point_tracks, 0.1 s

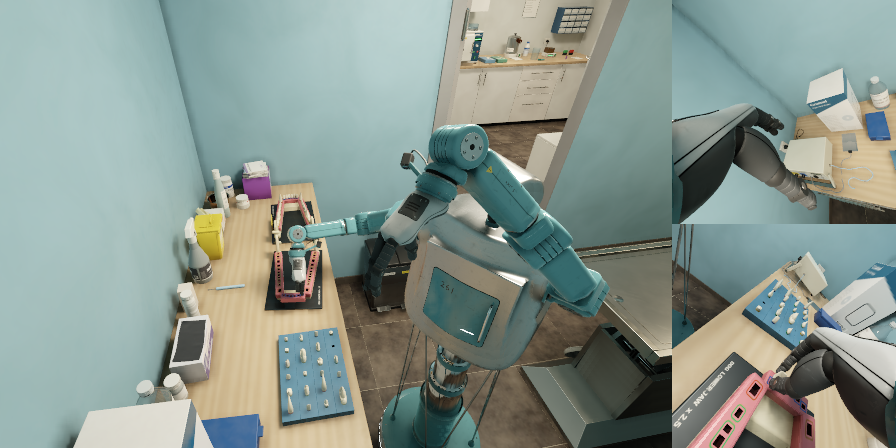R -132 259 1399, 1 82 57, 1 57 -82, 0, tips 17 36 125, 16 59 126, 6 44 67. L 96 76 604, -5 84 54, 68 -37 63, 96, tips 15 12 123, 21 -106 124, 4 -106 125. Base. Camera 1108, -1 -81 -58
0: (298.9, 266.1, 1.331)
1: (301.2, 287.6, 1.407)
2: (300.8, 291.2, 1.391)
3: (0.017, 0.036, 0.125)
4: (0.016, 0.059, 0.126)
5: (0.006, 0.044, 0.067)
10: (403.0, 206.3, 0.540)
11: (411.2, 253.6, 0.641)
12: (370.8, 284.4, 0.568)
13: (0.015, 0.012, 0.123)
14: (0.021, -0.106, 0.124)
15: (0.004, -0.106, 0.125)
base: (0.000, 0.000, 0.000)

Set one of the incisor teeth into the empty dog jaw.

0: (298.8, 267.2, 1.335)
1: (301.1, 288.5, 1.411)
2: (300.7, 292.2, 1.395)
3: (0.017, 0.042, 0.123)
4: (0.017, 0.053, 0.124)
10: (403.0, 206.3, 0.540)
11: (411.3, 253.6, 0.641)
12: (370.9, 284.4, 0.568)
